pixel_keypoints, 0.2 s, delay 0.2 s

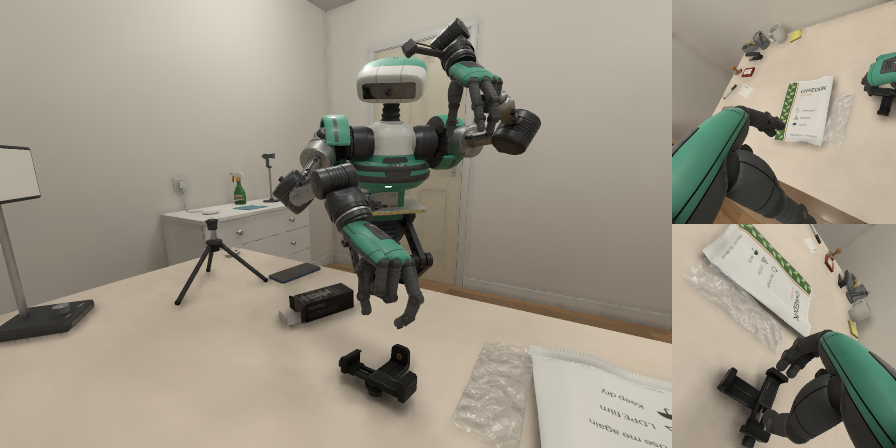R 72 131 447, -8 100 3, 77 8 -64, 46, tips 15 17 124, 23 77 125, 6 77 125, -10 40 66, -22 39 60. L 255 -187 587, 3 98 21, -17 -20 96, 96, tips 15 12 123, 23 -106 124, 6 -106 125, -10 -40 67, -21 -39 60. Camera 1077, -3 -98 -20

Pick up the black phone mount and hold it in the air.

R559549512534656514574678509t500500500i500500500m500500500r500500500l500500500 L632257500t500500500i499500500m500500500r500500500l500500500
